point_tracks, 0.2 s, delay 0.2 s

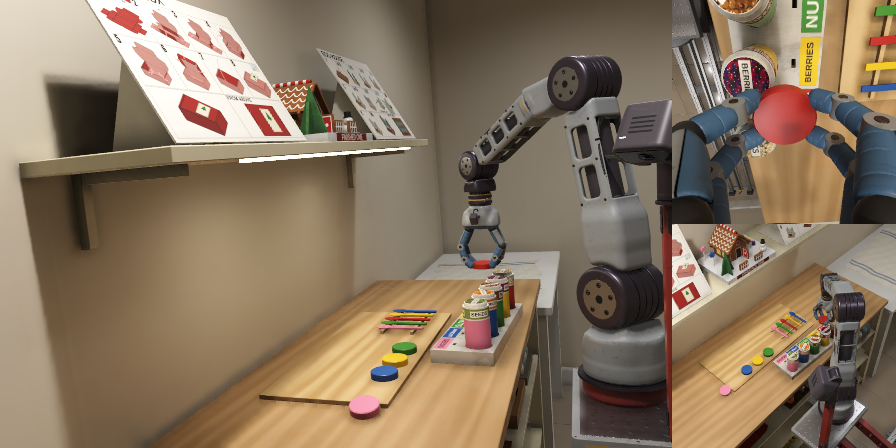R 382 98 1569, 8 99 11, -91 2 42, 37, tips 20 -26 146, 18 28 146, -18 27 146, -18 -26 146. Base. Camera 467, -9 -99 -11
0: (480.0, 215.0, 1.556)
1: (493.5, 261.0, 1.557)
2: (471.1, 260.9, 1.581)
3: (0.020, -0.026, 0.146)
4: (0.018, 0.028, 0.146)
5: (-0.018, 0.027, 0.146)
6: (-0.018, -0.026, 0.146)
base: (0.000, 0.000, 0.000)

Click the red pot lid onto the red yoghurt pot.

0: (498.8, 216.0, 1.588)
1: (509.1, 261.0, 1.593)
2: (492.7, 260.9, 1.611)
3: (0.018, 0.005, 0.132)
4: (0.018, -0.015, 0.125)
5: (-0.018, -0.015, 0.125)
6: (-0.018, 0.016, 0.125)
